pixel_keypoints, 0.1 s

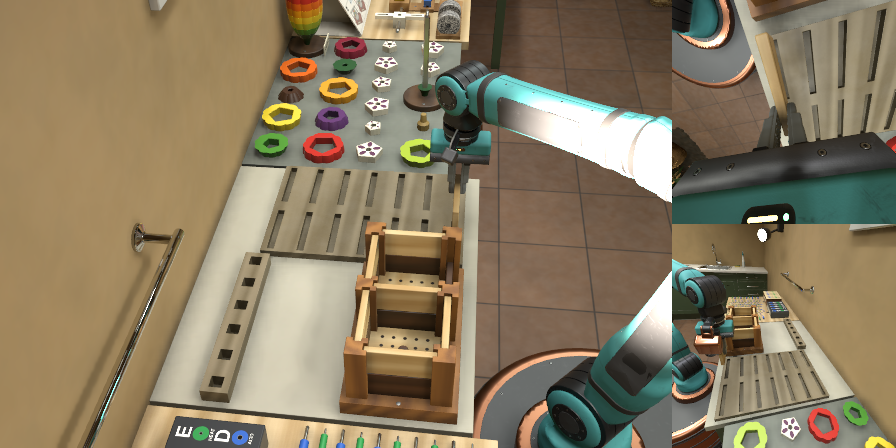R 239 -75 1561, 4 75 67, -99 -7 14, 11. Camera 1928, -5 -75 -66

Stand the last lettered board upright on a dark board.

R624336460626415463616414462
